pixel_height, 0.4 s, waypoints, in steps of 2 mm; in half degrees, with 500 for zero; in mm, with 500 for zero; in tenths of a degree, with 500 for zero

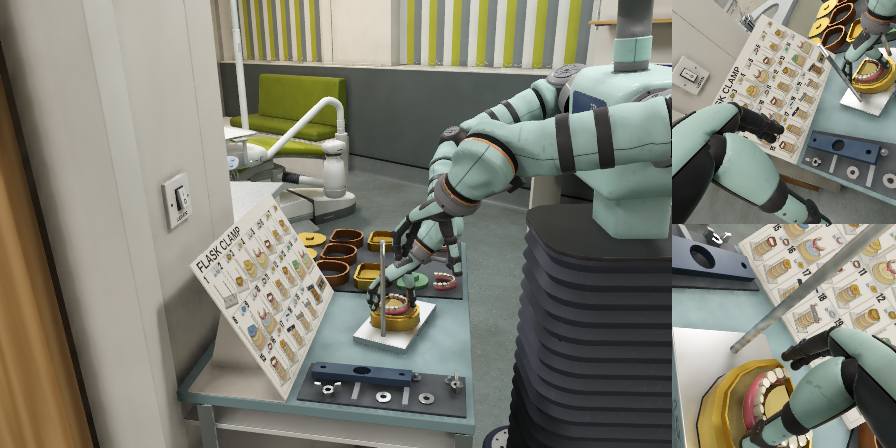R 104 574 1022, -7 100 -1, -98 -7 -18, 77, tips 12 -4 105, 18 85 106, 3 85 106. L 127 337 729, 0 100 0, 71 0 -71, 81, tips 13 10 103, 18 -89 104, 3 -90 105. Base. Camera 1396, -1 35 94, 100 4 0

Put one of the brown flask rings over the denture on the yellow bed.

R391291427500500500504t500481491i500515491m500516493 L428259529 B500499500
